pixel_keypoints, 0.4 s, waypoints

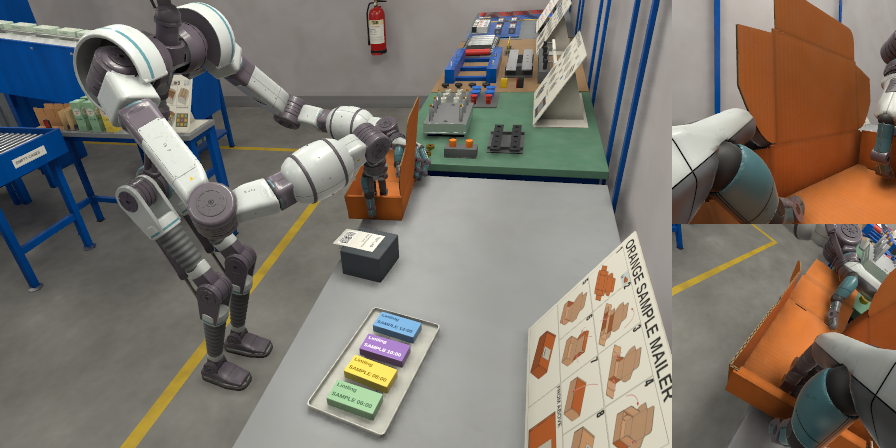R 115 -44 1490, 4 95 31, 30 -31 90, 30, tips 22 38 152, 30 81 155, 6 95 154. L 249 -159 1656, -1 96 -30, -66 21 72, 35, tips 28 -32 152, 29 -89 156, 6 -86 154. Base. Camera 1565, -10 -85 -51

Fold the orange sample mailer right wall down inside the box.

R535423491535482502539474496t500499500i500497499m500500500 L572388507565438503580428499t493505501i500505499m500500500 B500500500
